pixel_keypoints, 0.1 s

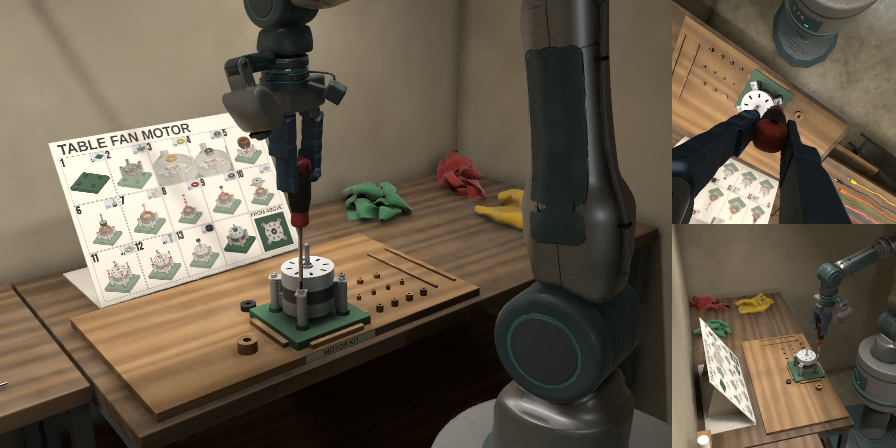R -65 -58 1054, 2 93 36, -60 30 -74, 31. Base. Camera 579, -2 -94 -35

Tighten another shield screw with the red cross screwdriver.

R447313508464437497435443519 B500500500
